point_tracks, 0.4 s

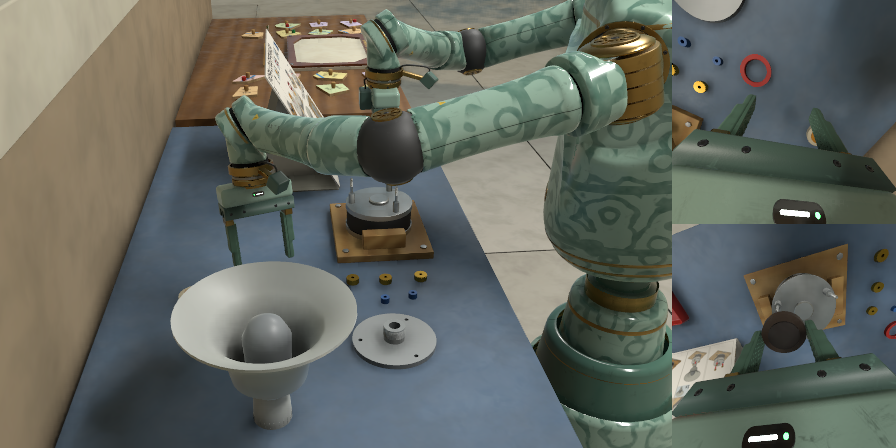R 89 -151 1367, 1 88 47, 5 47 -88, 57. L -117 49 1140, 10 95 30, -93 20 -31, 75. Base. Camera 688, -1 -88 -47
0: (382.7, 83.7, 1.310)
1: (379.1, 137.0, 1.401)
2: (383.6, 152.1, 1.333)
10: (252.2, 181.4, 1.105)
11: (233.5, 260.0, 1.125)
12: (290.6, 247.6, 1.155)
base: (0.000, 0.000, 0.000)

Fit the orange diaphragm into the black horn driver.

0: (389.9, 63.7, 1.413)
1: (387.0, 115.1, 1.502)
2: (390.5, 127.2, 1.437)
10: (240.3, 185.3, 1.135)
11: (207.2, 251.6, 1.173)
12: (256.2, 264.4, 1.135)
